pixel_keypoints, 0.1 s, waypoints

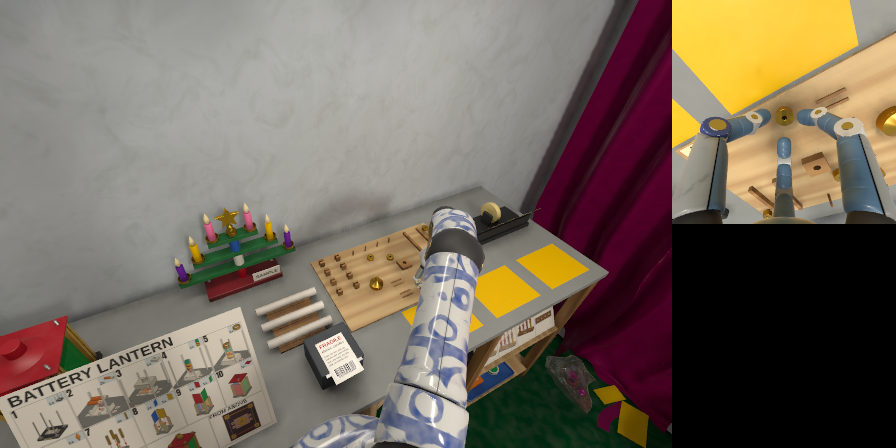R 289 181 1039, -1 77 64, -84 -35 41, 35, tips 0 -26 146, 22 13 146, -22 13 146. Base. Camera 857, 0 -76 -65

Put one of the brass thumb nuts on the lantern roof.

R596551511599597509579584513t500500500i500500500m500500500 B500500500
